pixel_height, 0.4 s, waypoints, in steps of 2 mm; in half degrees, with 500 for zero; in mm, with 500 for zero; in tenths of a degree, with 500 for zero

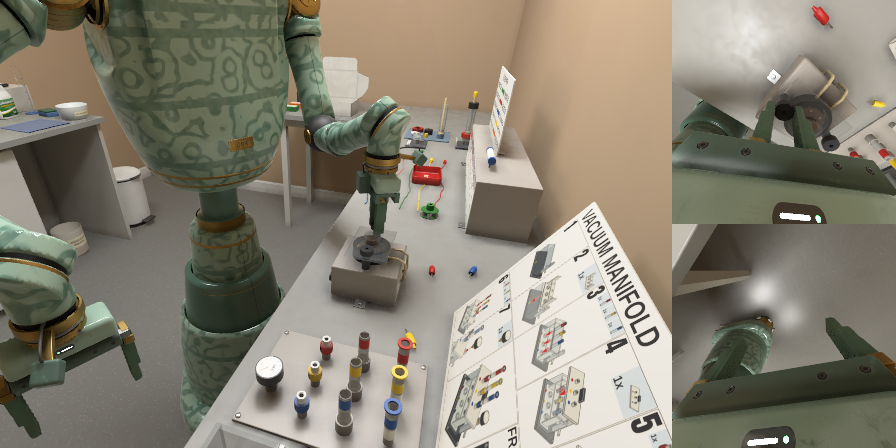R -326 446 320, 0 100 0, -71 0 -70, 110. L 91 365 668, 0 100 0, 16 1 -99, 25. Base. Camera 1282, 1 48 88, 100 -2 0

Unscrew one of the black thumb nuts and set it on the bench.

R087395418 L376223459499466499494 B500500500
